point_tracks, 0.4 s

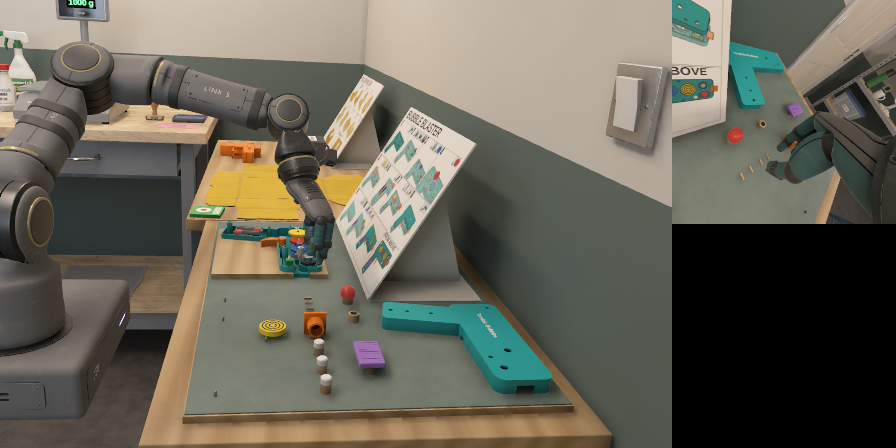R -32 45 982, -8 93 36, 45 36 -82, 9, tips 13 24 104, 13 55 106, 6 36 62. Base. Camera 442, 5 -95 -30
0: (320.1, 178.4, 0.939)
1: (310.4, 248.6, 0.994)
2: (318.2, 255.9, 0.970)
3: (0.013, 0.024, 0.104)
4: (0.013, 0.055, 0.106)
5: (0.006, 0.036, 0.062)
base: (0.000, 0.000, 0.000)

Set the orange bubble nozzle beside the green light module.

0: (334.8, 176.2, 0.914)
1: (317.1, 248.0, 0.969)
2: (339.3, 257.7, 0.940)
3: (0.013, 0.012, 0.104)
4: (0.013, 0.066, 0.105)
